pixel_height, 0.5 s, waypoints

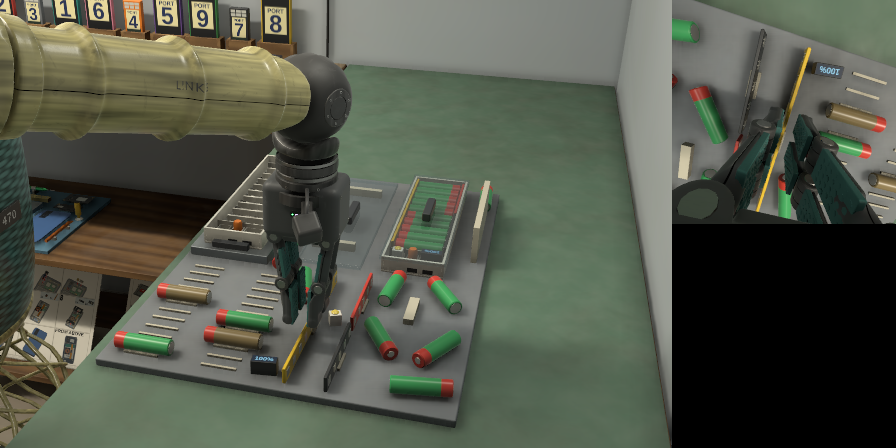R -26 480 778, -1 100 0, -97 -1 25, 14. Camera 541, 1 44 90, 100 -1 0

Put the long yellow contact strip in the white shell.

R305315042500500500500
